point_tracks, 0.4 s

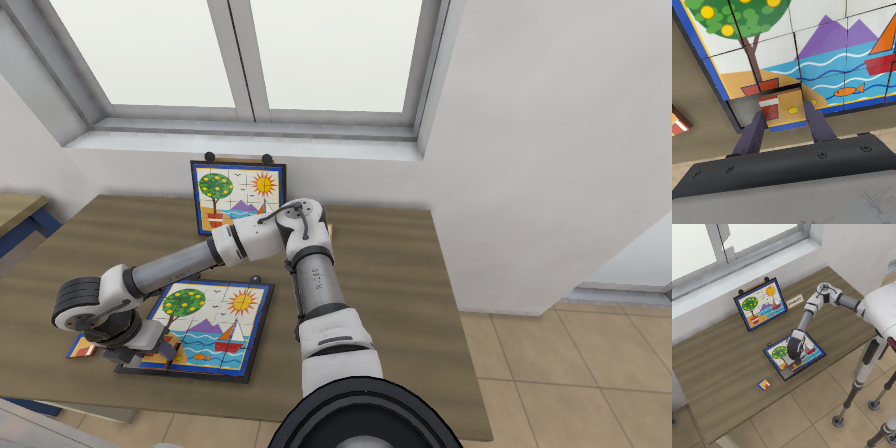R -395 282 561, 0 70 71, 100 5 -5, 54. Base. Camera 639, 0 -70 -71
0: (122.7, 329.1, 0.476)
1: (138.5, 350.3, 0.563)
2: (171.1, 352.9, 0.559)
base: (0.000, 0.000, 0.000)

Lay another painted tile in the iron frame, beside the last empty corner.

0: (125.4, 329.6, 0.480)
1: (142.7, 350.6, 0.566)
2: (170.9, 353.1, 0.563)
